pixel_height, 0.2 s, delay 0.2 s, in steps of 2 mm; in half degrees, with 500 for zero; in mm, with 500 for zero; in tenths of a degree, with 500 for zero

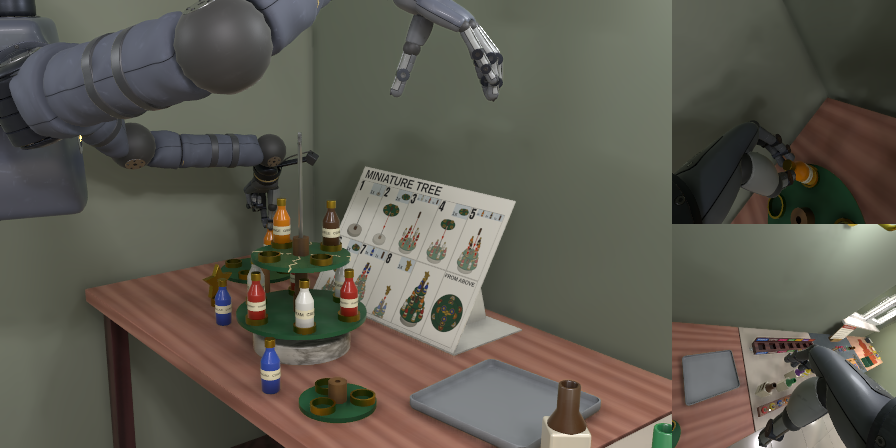R 137 115 1091, 0 100 0, 100 0 -9, 96, tips 15 -12 123, 21 106 124, 4 106 125, -13 107 122, -28 104 102. L -160 528 1972, 1 100 0, 28 0 -96, 9, tips 14 -32 124, 24 -57 126, 7 -56 125, -10 -43 55, -22 -42 51. Base. Camera 1409, 0 26 97, 100 0 0

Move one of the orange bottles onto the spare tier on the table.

R443088647t500500500 L269218446500500500507t500504500i500496500m500496500r500501501l500500500
